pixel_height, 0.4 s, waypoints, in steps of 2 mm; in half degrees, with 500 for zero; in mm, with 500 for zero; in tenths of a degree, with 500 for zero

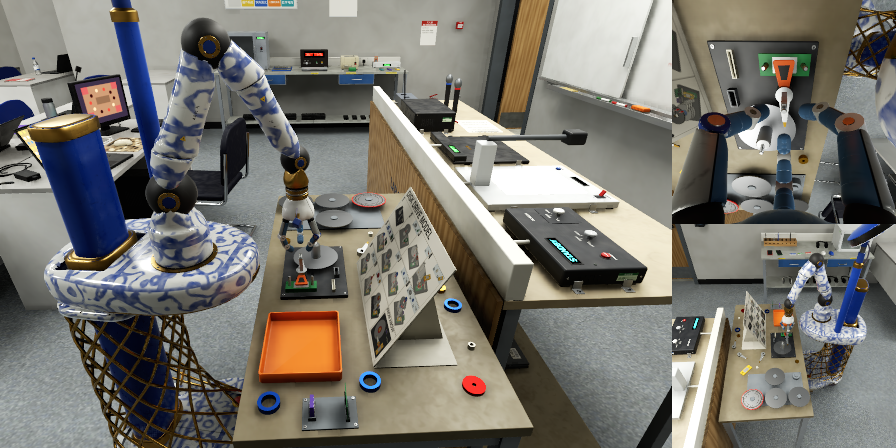R -101 582 967, 1 100 0, -89 1 45, 40, tips 0 -28 147, 24 14 147, -24 14 147. Base. Camera 1512, 0 47 88, 100 0 0

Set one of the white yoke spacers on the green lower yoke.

R299244465500500500499t500501499i500500500m500500500 B503499500
